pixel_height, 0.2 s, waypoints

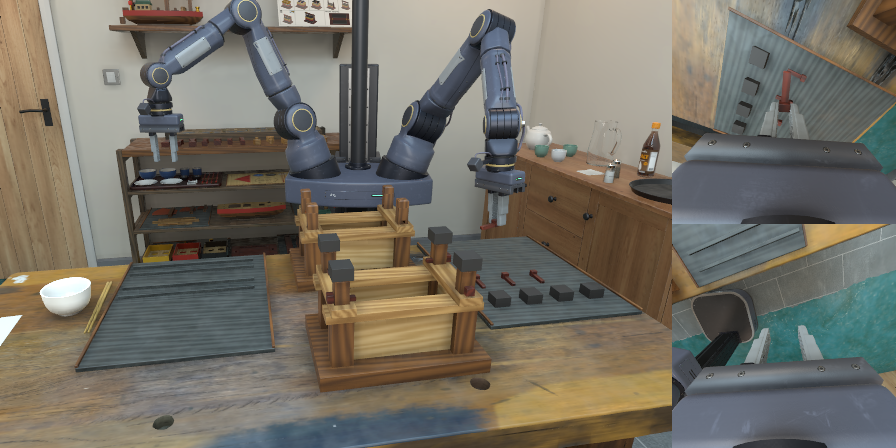R -485 281 1357, 0 100 0, -100 0 4, 40. L 386 375 1087, 5 100 -5, -48 7 87, 15. Base. Camera 562, 0 34 94, 100 0 0

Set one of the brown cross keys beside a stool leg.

R165156281500500500500 L483218190502532499485 B500500500
